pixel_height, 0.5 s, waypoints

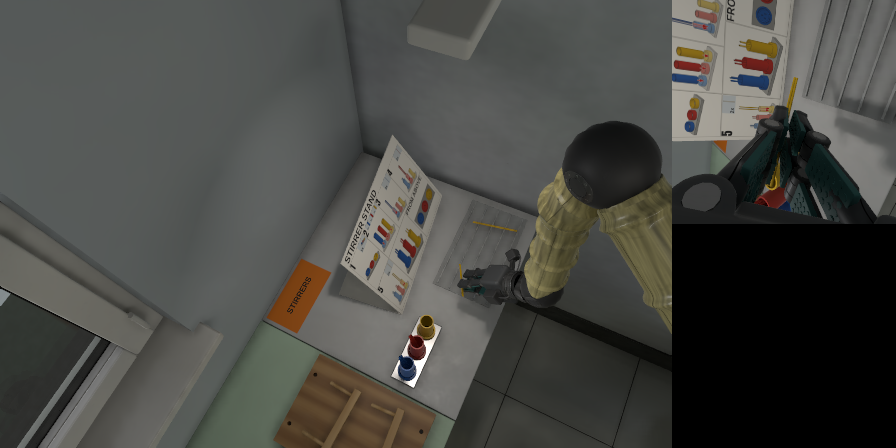R 164 1287 476, -55 75 37, 62 66 -42, 5. Base. Camera 1467, -12 88 45, 99 13 0

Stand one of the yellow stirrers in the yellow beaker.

R455296215451560533495 B500500500
